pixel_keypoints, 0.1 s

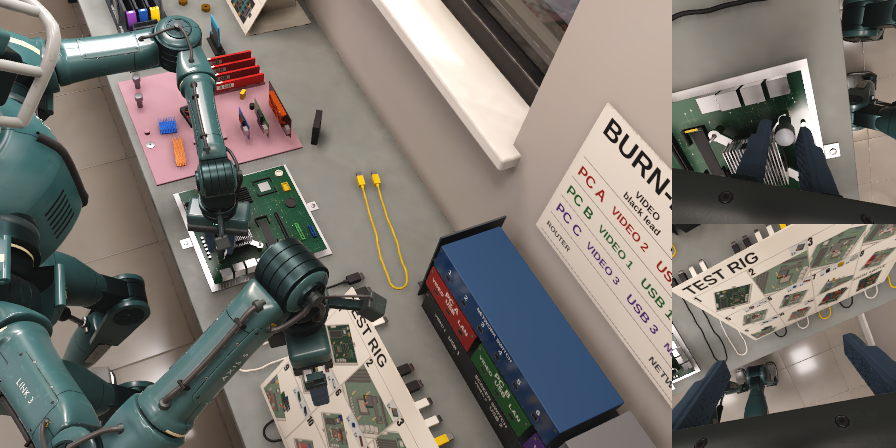R -33 170 878, 7 56 82, 22 80 -56, 110. L -225 43 1317, -10 59 80, -99 -10 -6, 25. Base. Camera 1170, 11 -59 -80

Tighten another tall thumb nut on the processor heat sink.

R464631500 L383477500374539495395526505 B500500500
